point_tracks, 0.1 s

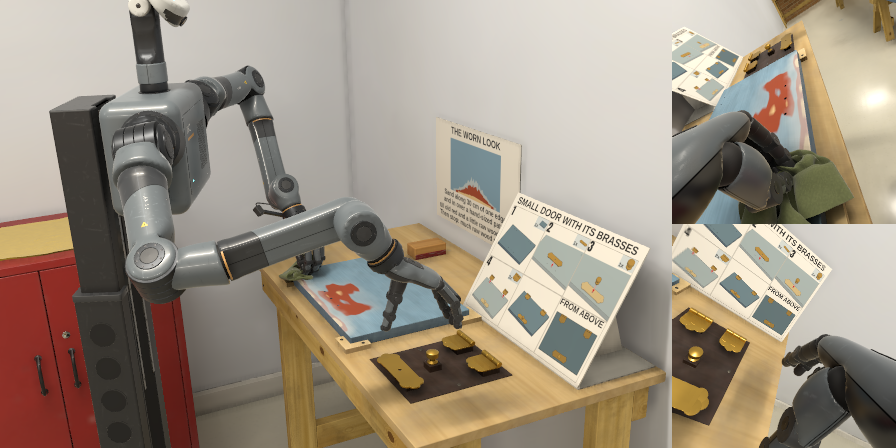R 147 170 1340, 6 94 33, 98 -12 18, 96, tips 17 -13 122, 29 106 123, 6 107 125, -18 107 121. L -83 119 1981, 0 96 27, -67 -20 71, 0, tips 16 -44 120, 25 -59 125, 6 -57 124, -13 -50 121. Camera 803, -5 -94 -33
0: (416.3, 255.7, 1.301)
1: (386.2, 323.1, 1.330)
2: (448.7, 313.9, 1.350)
3: (0.017, -0.013, 0.122)
4: (0.029, 0.106, 0.123)
5: (0.006, 0.107, 0.125)
6: (-0.018, 0.107, 0.121)
10: (303.1, 224.4, 1.948)
11: (301.1, 267.3, 1.988)
12: (306.0, 269.2, 1.974)
13: (0.016, -0.044, 0.120)
14: (0.025, -0.059, 0.125)
15: (0.006, -0.057, 0.124)
16: (-0.013, -0.050, 0.121)

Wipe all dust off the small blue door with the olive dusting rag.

0: (416.7, 255.7, 1.301)
1: (386.5, 323.1, 1.330)
2: (449.0, 313.9, 1.350)
10: (305.3, 229.0, 1.929)
11: (303.0, 272.2, 1.970)
12: (307.9, 274.2, 1.955)
13: (0.022, -0.072, 0.105)
14: (0.023, -0.034, 0.114)
15: (0.006, -0.045, 0.119)
16: (-0.013, -0.051, 0.121)
